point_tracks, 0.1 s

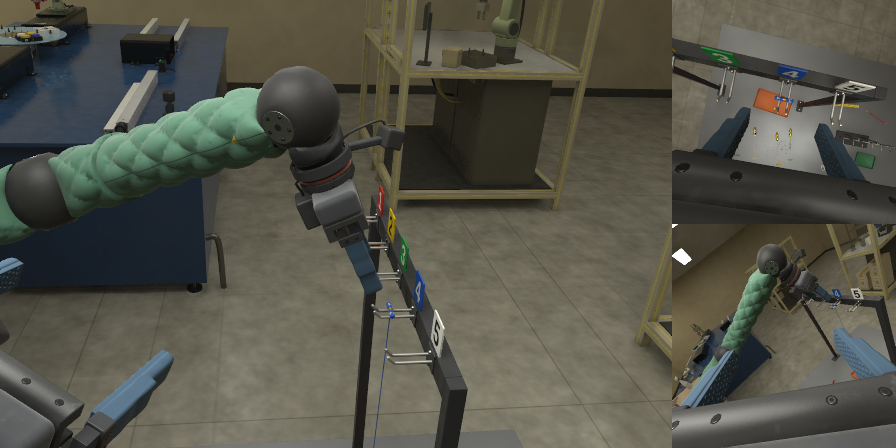R -168 65 415, 27 -27 93, 86 49 -11, 110. L 36 48 772, 36 81 46, 10 45 -89, 76. Camera 1838, 5 -89 -45
0: (-86.5, 427.9, 0.304)
1: (-4.8, 273.2, 0.422)
2: (159.5, 375.4, 0.408)
10: (328.1, 178.4, 0.717)
11: (370.6, 283.7, 0.729)
12: (359.2, 243.4, 0.814)

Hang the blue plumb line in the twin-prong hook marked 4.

0: (-87.3, 427.8, 0.304)
1: (-5.3, 273.1, 0.422)
2: (159.1, 375.4, 0.408)
10: (315.0, 157.5, 0.705)
11: (360.4, 273.0, 0.702)
12: (346.5, 220.0, 0.817)
